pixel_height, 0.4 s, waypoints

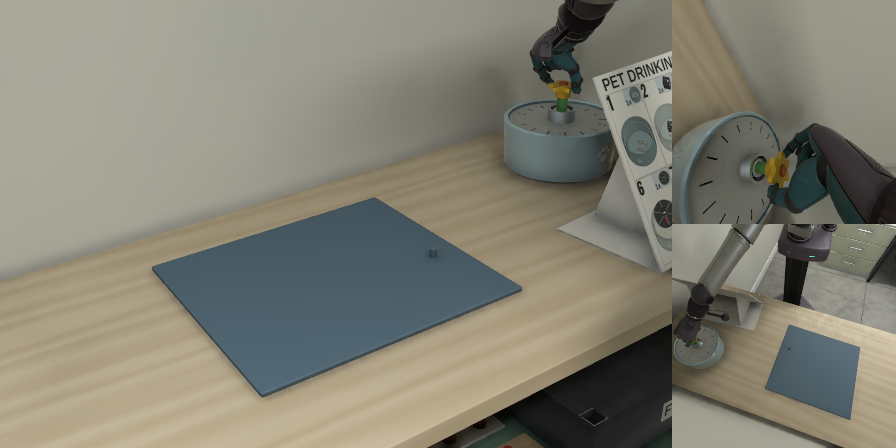R 391 476 1459, 40 87 28, -60 1 80, 29, tips 15 16 124, 15 75 125, 6 45 62, -10 43 56, -22 42 51. Base. Camera 636, -2 45 89, 100 5 0

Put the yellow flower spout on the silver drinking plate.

R561085155500500500485t502521496i502479496m500499501r500500500l500500500 B500500500
